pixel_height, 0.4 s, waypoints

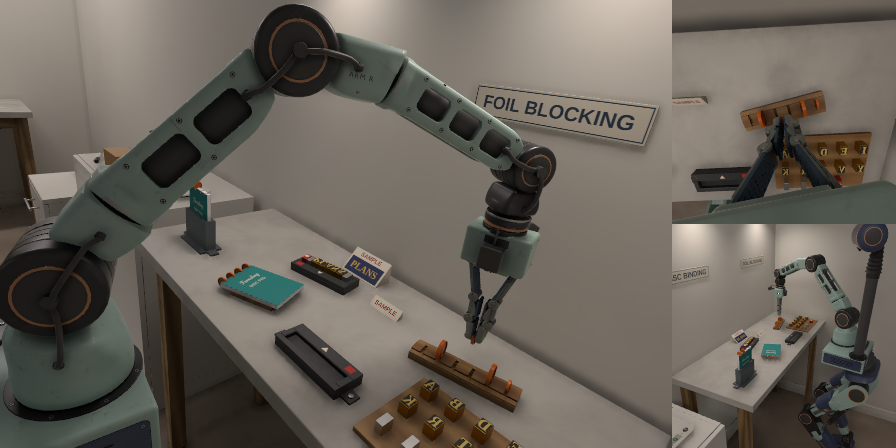R 278 389 572, 1 100 0, 80 0 -59, 4. Base. Camera 491, 4 37 93, 99 -10 0

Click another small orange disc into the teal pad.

R407277142502505499496 B500500500
